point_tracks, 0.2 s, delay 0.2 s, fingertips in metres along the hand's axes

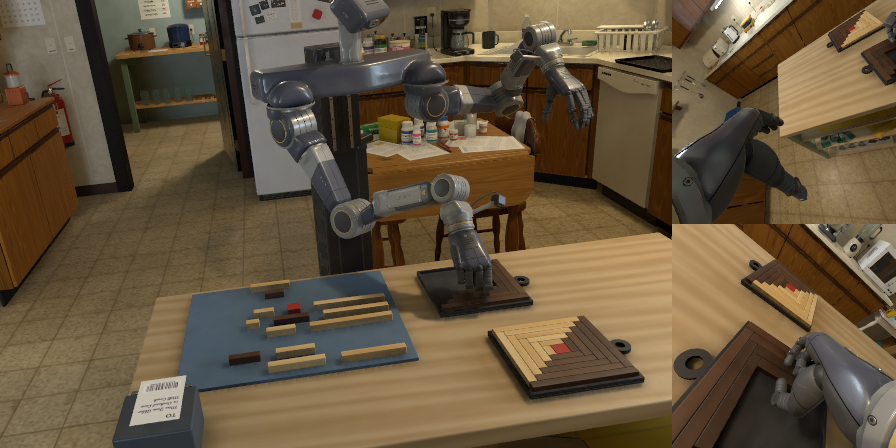R 318 149 1355, 15 91 39, 14 37 -92, 11, tips 18 29 107, 18 65 108, 6 43 70, -10 41 62, -22 40 56. L 598 -275 1629, 8 92 38, -42 -32 85, 96, tips 15 12 123, 21 -106 124, 4 -106 125, -13 -107 122, -28 -104 102. Base. Camera 696, -8 -92 -38
0: (475.7, 241.5, 1.308)
1: (476.5, 287.2, 1.369)
2: (481.4, 293.6, 1.340)
3 thumb: (0.018, 0.029, 0.107)
4 index: (0.018, 0.065, 0.108)
5 middle: (0.006, 0.043, 0.070)
6 ring: (-0.010, 0.041, 0.062)
7 little: (-0.022, 0.040, 0.056)
10: (563.1, 73.6, 1.583)
11: (544.6, 115.7, 1.678)
12: (576.6, 123.3, 1.580)
13 thumb: (0.015, 0.012, 0.123)
14 index: (0.021, -0.106, 0.124)
15 middle: (0.004, -0.106, 0.125)
16 ring: (-0.013, -0.107, 0.122)
17 little: (-0.028, -0.104, 0.102)
base: (0.000, 0.000, 0.000)

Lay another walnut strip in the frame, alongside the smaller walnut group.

0: (457.6, 236.5, 1.297)
1: (458.9, 282.8, 1.358)
2: (463.5, 289.2, 1.330)
3 thumb: (0.018, 0.029, 0.106)
5 middle: (0.006, 0.043, 0.073)
6 ring: (-0.010, 0.041, 0.064)
7 little: (-0.021, 0.039, 0.058)
10: (563.2, 73.6, 1.583)
11: (544.7, 115.7, 1.678)
12: (576.7, 123.4, 1.580)
